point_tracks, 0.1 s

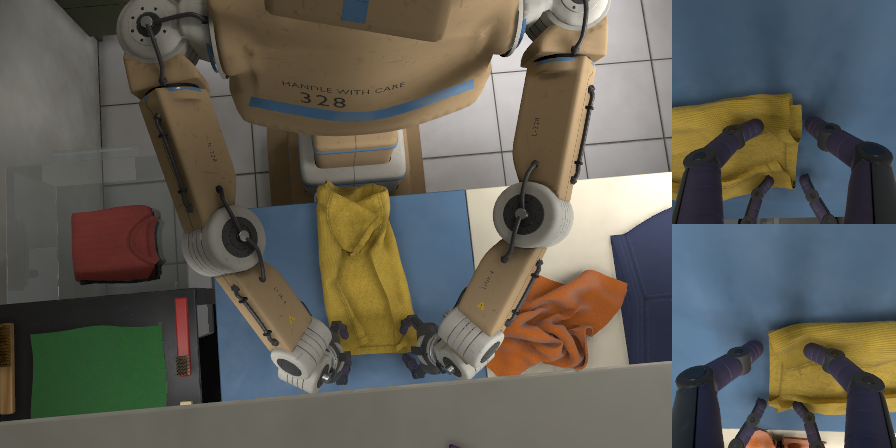R 19 251 1112, 29 9 95, -9 -99 12, 37, tips 0 -28 146, 0 26 146. L 141 241 1113, -29 14 95, 9 99 -12, 38, tips 0 28 146, 0 -27 146. Base. Camera 1972, 0 -12 -99
0: (325.9, 356.5, 0.997)
1: (345.7, 362.6, 1.108)
2: (343.0, 333.8, 1.115)
3: (0.000, -0.028, 0.146)
4: (0.000, 0.026, 0.146)
10: (432.5, 347.6, 0.999)
11: (406.6, 357.9, 1.109)
12: (403.6, 328.7, 1.116)
13: (0.000, 0.028, 0.146)
14: (0.000, -0.027, 0.146)
base: (0.000, 0.000, 0.000)

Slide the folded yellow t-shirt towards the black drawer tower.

0: (326.1, 354.8, 1.001)
1: (345.5, 357.5, 1.112)
2: (343.5, 336.2, 1.117)
3: (0.000, -0.022, 0.144)
4: (0.000, 0.020, 0.145)
10: (432.0, 346.1, 1.002)
11: (405.8, 353.1, 1.113)
12: (403.5, 331.2, 1.118)
13: (0.000, 0.023, 0.145)
14: (0.000, -0.020, 0.145)
